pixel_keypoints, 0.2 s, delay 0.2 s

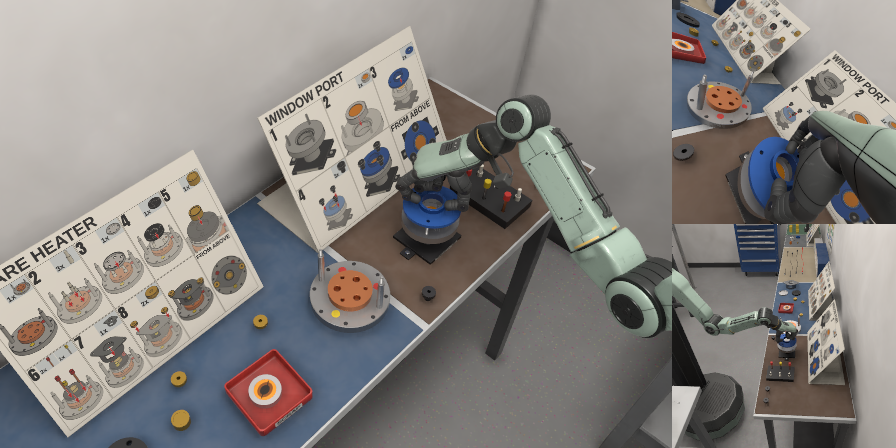R 187 -37 1237, 0 65 76, -96 -21 18, 28, tips 22 24 130, 23 88 131, 8 54 76, -14 52 68. Camera 1899, 0 -65 -76

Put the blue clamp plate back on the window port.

R601412511601481511585475509t501517495i502483495m500500501r500499500
